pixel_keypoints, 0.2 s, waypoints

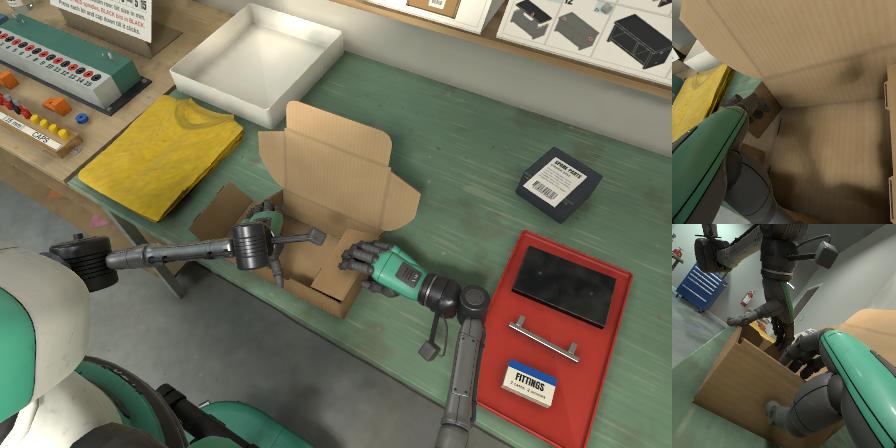R 43 100 868, -56 10 82, -65 -67 -36, 45, tips 15 25 124, 22 85 126, 4 85 126, -13 84 122, -28 77 110. L -113 51 914, 6 55 83, 10 83 -55, 96, tips 15 37 106, 21 -129 107, 4 -130 108, -13 -131 104, -31 -125 83. Base. Camera 838, -6 -56 -83

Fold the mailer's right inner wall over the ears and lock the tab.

R563569489530587489510557492t500501500i500498500m500498500r500500499l501500500 L433488504444574504442501504t501500500i500500501m501500500r500500500l500500500 B500500500
